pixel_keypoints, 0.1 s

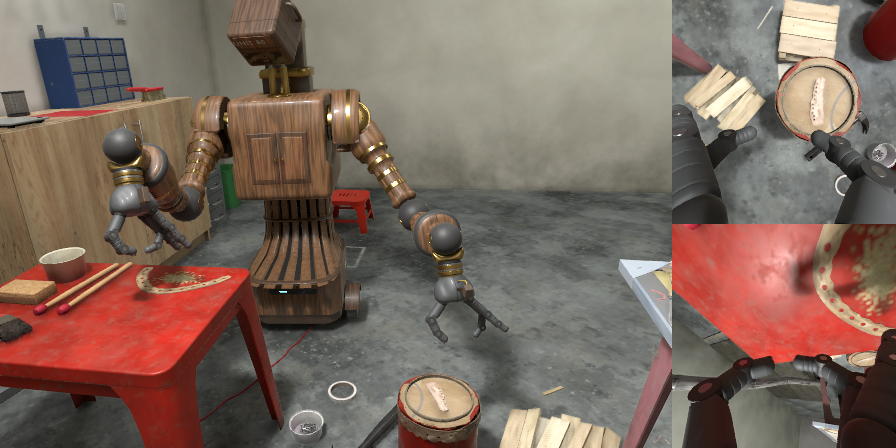R -405 64 991, 20 98 -7, 61 -7 79, 18, tips 0 -19 129, 23 102 129, 0 17 131, -23 99 133. L 292 265 1118, 14 99 -3, -99 14 -8, 59, tips 0 39 136, 23 -101 131, 0 -38 138, -23 -103 129. Camera 980, -5 -94 -34

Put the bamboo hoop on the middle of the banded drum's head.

R297460499299546501313543497t500501499i500500500m500500500r500504496 L615591500605670500640663501t500500500i500498498m500500500r500500500
